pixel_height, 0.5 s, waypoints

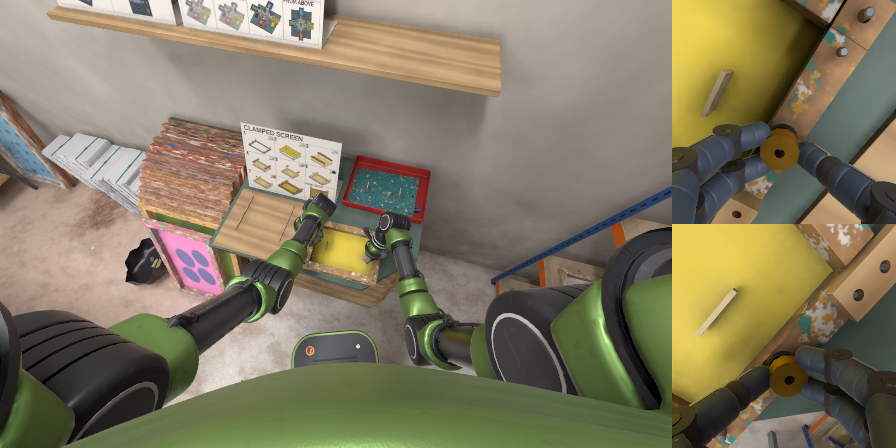R 161 935 357, 16 98 10, 82 -19 54, 15, tips 0 -16 144, 12 16 146, -12 16 146. L -102 935 429, 6 100 1, -98 6 -19, 15, tips 0 16 144, 12 -18 146, -12 -14 146. Base. Head -5 62. Camera 986, 0 88 47, 100 0 0

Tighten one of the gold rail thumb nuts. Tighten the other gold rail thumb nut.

R376254051501588501486t500518492i500485495m500485494 L310238051501589501486t500481491i500517494m500512496 B500500500
